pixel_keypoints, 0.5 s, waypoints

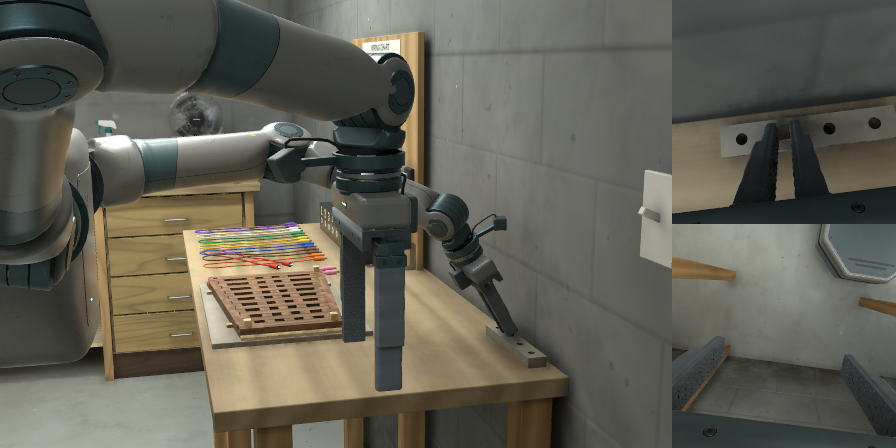R 34 128 833, 1 98 19, -21 -19 96, 128. L 333 199 1615, 50 82 28, 23 19 -96, 14. Base. Camera 550, -1 -98 -19

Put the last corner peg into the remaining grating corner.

R532514500552729500516655500 L640551497670628501666624493 B500500500
